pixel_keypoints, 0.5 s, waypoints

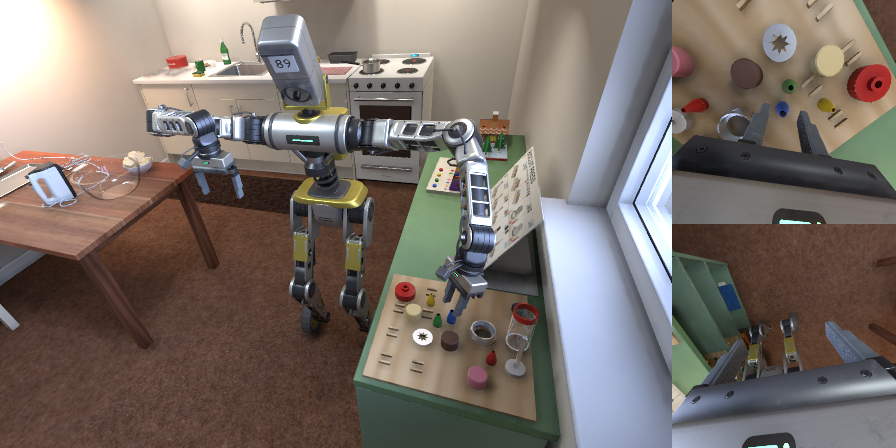R -335 -96 1081, 10 80 59, -94 -12 33, 110. L 302 210 948, -11 84 53, -28 -54 79, 39. Base. Camera 831, -10 -80 -59

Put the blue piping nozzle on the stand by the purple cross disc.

R374395500 L628586534607625528620649531 B500500500
